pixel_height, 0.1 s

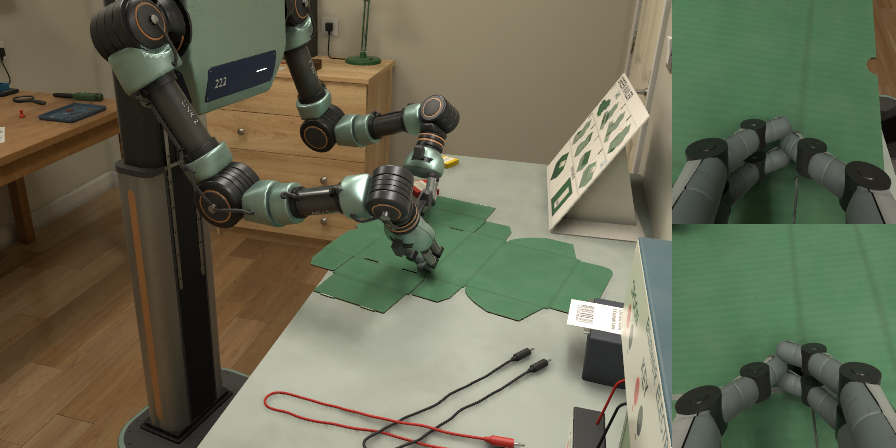R 163 577 1128, 32 78 53, 83 3 -55, 0, tips 0 -6 145, 12 3 146, -12 1 145. L 161 578 1359, -31 78 -54, -89 -3 46, 0, tips 0 6 145, 12 -3 146, -12 -2 144. Base. Camera 601, 0 41 91, 100 0 0

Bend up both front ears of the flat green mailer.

R420264015500500502500t500501499i500500499m500501501 L408215014501500501500t500498500i500502500m500501502 B500500500
